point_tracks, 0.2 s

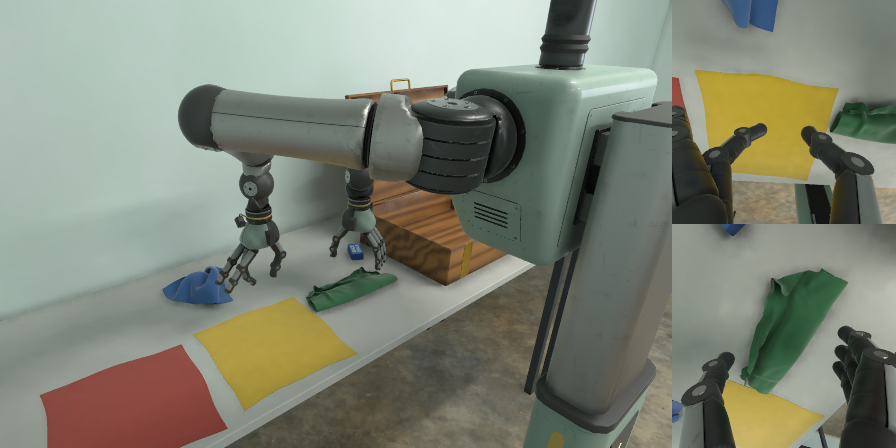R 58 89 1246, -2 92 40, 93 16 -32, 118, tips 0 -69 145, 23 68 147, 0 67 147, -23 67 147. L -178 124 1093, -1 92 40, 77 -25 59, 39, tips 0 29 145, 23 -102 129, 0 -27 147, -23 -102 129. Base. Camera 684, 2 -91 -41
0: (357.5, 215.3, 1.197)
1: (332.6, 250.9, 1.268)
2: (379.9, 259.9, 1.224)
3: (0.000, -0.069, 0.145)
4: (0.023, 0.068, 0.147)
5: (0.000, 0.067, 0.147)
6: (-0.023, 0.067, 0.147)
10: (258.8, 229.2, 1.045)
11: (272.2, 270.4, 1.111)
12: (251.2, 278.1, 1.076)
13: (0.000, 0.029, 0.145)
14: (0.023, -0.102, 0.129)
15: (0.000, -0.027, 0.147)
16: (-0.023, -0.102, 0.129)
base: (0.000, 0.000, 0.000)

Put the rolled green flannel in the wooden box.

0: (356.9, 218.0, 1.193)
1: (334.7, 252.7, 1.269)
2: (376.9, 263.6, 1.214)
3: (0.000, -0.063, 0.145)
4: (0.023, 0.064, 0.146)
5: (0.000, 0.062, 0.147)
6: (-0.023, 0.063, 0.147)
10: (258.9, 229.0, 1.045)
11: (272.4, 270.2, 1.111)
12: (251.2, 277.9, 1.076)
14: (0.023, -0.102, 0.130)
16: (-0.023, -0.103, 0.129)
